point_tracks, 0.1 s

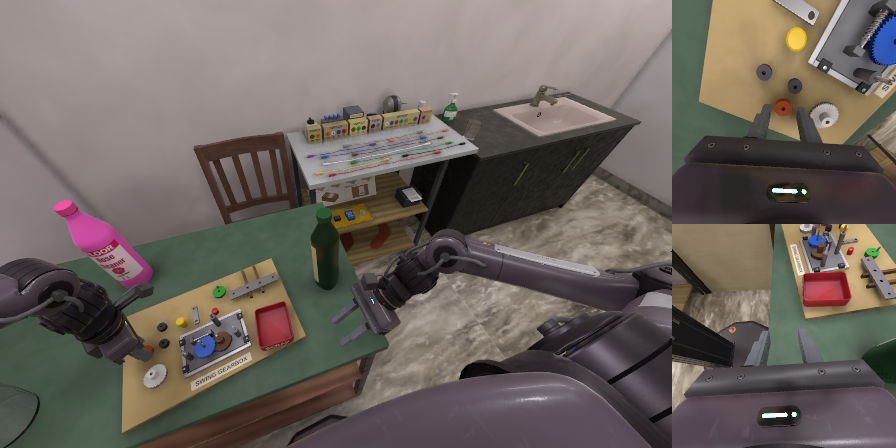R 13 233 570, -71 66 27, -39 -68 62, 40. L -444 284 590, 0 68 73, 76 48 -44, 37. Base. Camera 668, 0 -68 -73
0: (382.1, 297.3, 0.538)
1: (346.7, 341.8, 0.552)
2: (335.7, 316.4, 0.589)
10: (106.3, 327.4, 0.502)
11: (145.9, 356.4, 0.577)
12: (135.1, 339.1, 0.602)
base: (0.000, 0.000, 0.000)

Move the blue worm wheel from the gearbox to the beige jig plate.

0: (382.1, 297.4, 0.538)
1: (346.7, 341.9, 0.552)
2: (335.6, 316.5, 0.589)
10: (101.5, 320.6, 0.473)
11: (147.1, 351.6, 0.550)
12: (129.6, 334.5, 0.573)
